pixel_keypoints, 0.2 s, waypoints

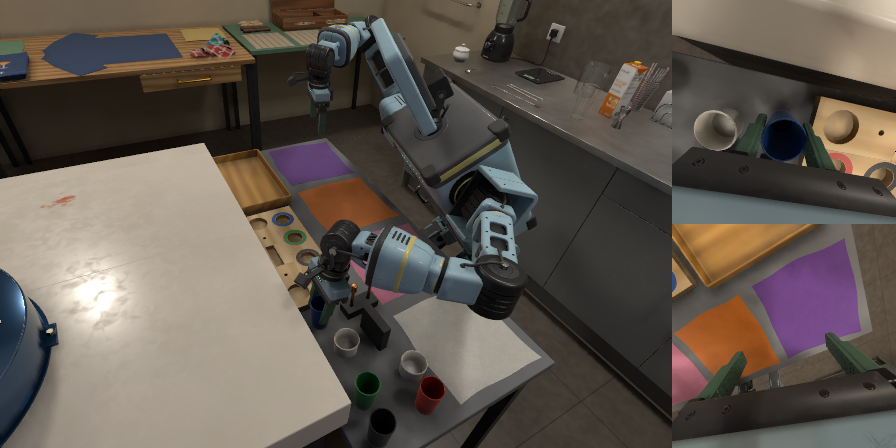R -63 -343 1320, -7 76 65, -27 -64 72, 110. L -40 201 921, -25 80 55, -48 -59 65, 48. Base. Camera 1604, 7 -76 -65

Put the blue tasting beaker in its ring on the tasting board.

R482294500 L495564492477607490488636495 B500500500
